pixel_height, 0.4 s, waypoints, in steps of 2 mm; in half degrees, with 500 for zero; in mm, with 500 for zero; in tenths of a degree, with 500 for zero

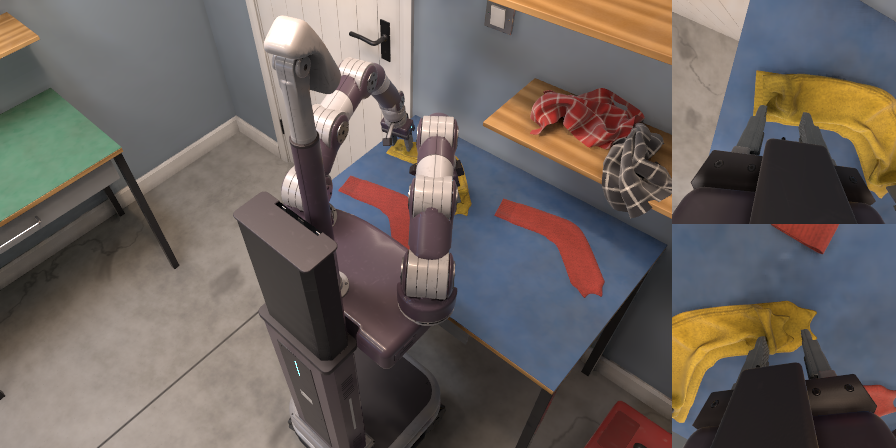R 239 1257 1161, 26 97 3, 11 0 -99, 48. L 103 1256 1396, 15 97 21, 83 -1 -55, 48. Base. Camera 2066, -7 76 65, 100 9 0

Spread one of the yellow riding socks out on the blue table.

R452192406500500500500 L401142407500500500500 B500500500
